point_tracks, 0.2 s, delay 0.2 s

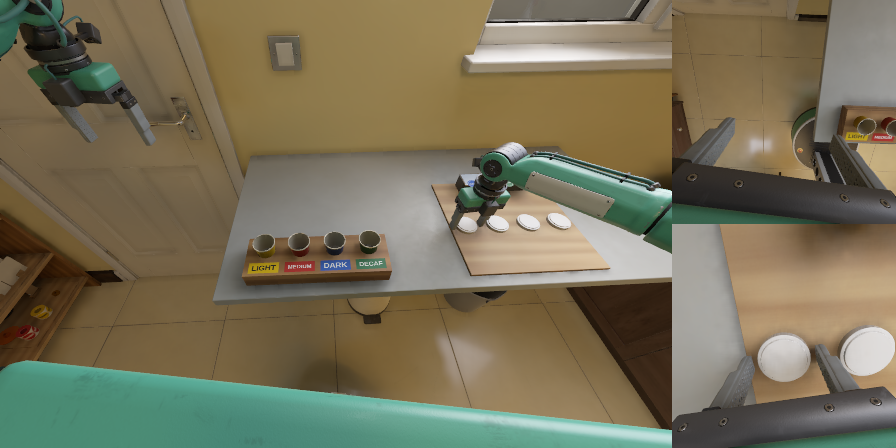R 371 -2 736, 0 65 76, 99 -11 9, 71. L -417 -168 499, 0 65 76, 100 7 -6, 110. Base. Camera 581, 0 -65 -76
0: (485.0, 190.8, 0.644)
1: (451.0, 224.0, 0.732)
2: (481.5, 220.4, 0.740)
10: (68.4, 65.5, 0.408)
11: (149.5, 136.7, 0.495)
12: (85.2, 133.4, 0.503)
base: (0.000, 0.000, 0.000)

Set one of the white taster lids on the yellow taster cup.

0: (484.7, 191.0, 0.645)
1: (453.3, 223.8, 0.733)
2: (478.8, 220.9, 0.740)
10: (68.4, 65.4, 0.408)
11: (149.6, 136.7, 0.495)
12: (85.3, 133.3, 0.503)
